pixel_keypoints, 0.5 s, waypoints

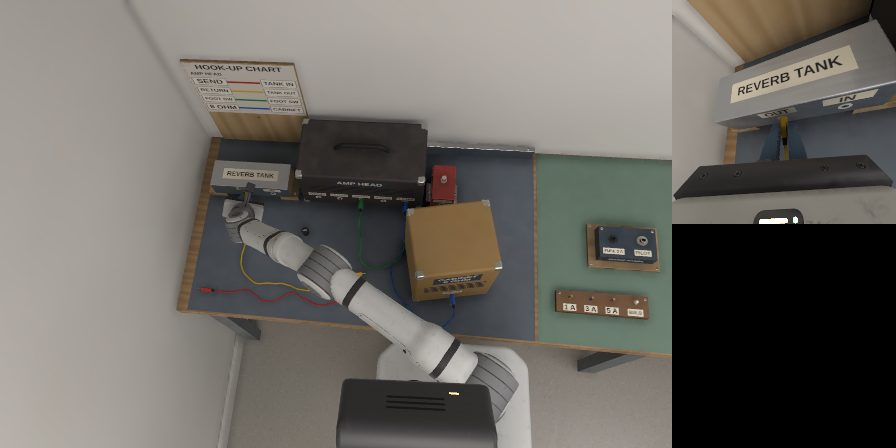R -275 -78 1721, -9 -38 92, 97 17 17, 11. Base. Camera 1609, -10 -35 -93

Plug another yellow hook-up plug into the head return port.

R407483498401459497418464499 B500500500
